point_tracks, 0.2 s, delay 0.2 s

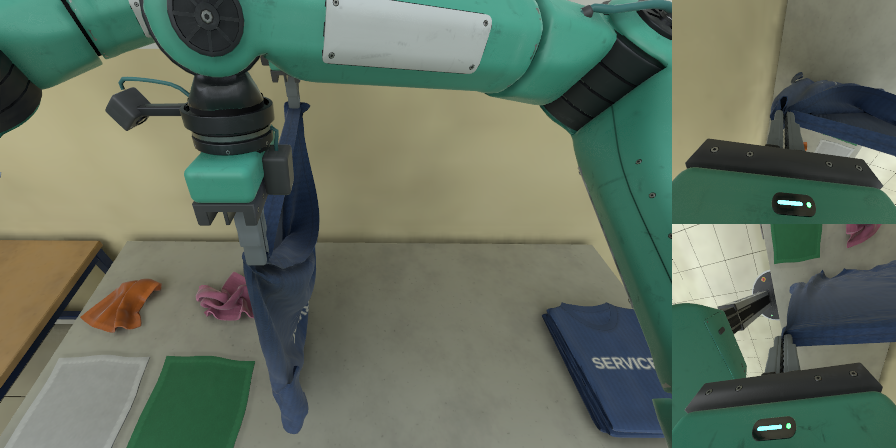R -85 28 322, 0 81 59, 0 -59 81, 2. L -82 -244 586, 0 51 86, 0 86 -51, 4. Base. Head 0 46. Camera 1730, 0 -69 -72
0: (234.3, 141.4, 0.252)
1: (253.6, 256.3, 0.313)
2: (257.9, 242.7, 0.331)
10: (284.2, 33.9, 0.482)
11: (292.7, 102.4, 0.580)
12: (293.6, 94.4, 0.592)
base: (0.000, 0.000, 0.000)
head: (-0.002, 0.799)

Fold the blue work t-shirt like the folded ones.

0: (287.0, 179.9, 0.280)
1: (295.4, 278.4, 0.342)
2: (297.3, 265.2, 0.359)
10: (310.2, 60.6, 0.511)
11: (314.1, 121.3, 0.609)
12: (314.5, 113.6, 0.620)
